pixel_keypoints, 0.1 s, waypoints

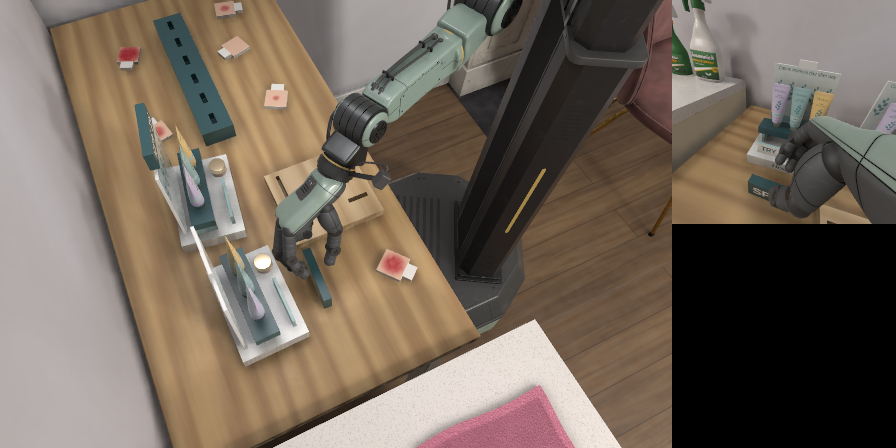R -37 67 936, 14 81 57, -93 30 -20, 32, tips 20 31 149, 31 81 150, 8 82 150, -13 48 79. Base. Camera 934, 0 -48 -88

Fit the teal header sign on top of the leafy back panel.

R467477512494551512464567511t499499500i500500500m500499500r500500500 B501500500
